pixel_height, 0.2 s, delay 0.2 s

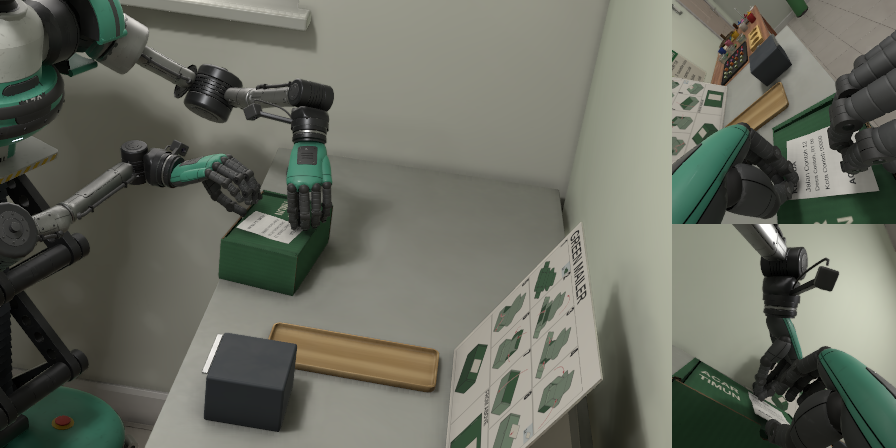R -62 873 1780, 77 56 -32, 51 -83 -22, 28, tips 15 24 124, 21 68 125, 4 68 126, -13 69 122, -28 70 110. L 31 883 1744, 8 100 -1, 2 1 100, 0, tips 13 -43 122, 22 -50 125, 3 -52 126, -13 -51 122, -28 -53 109. Base. Camera 975, 5 45 89, 99 -11 0

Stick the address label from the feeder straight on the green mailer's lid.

R248201103509505521493t500506499i500501500m500501500r500500500l500501500 L296223086501500501500t501499500i500500500m501503499r500500499l500500500 B500500500
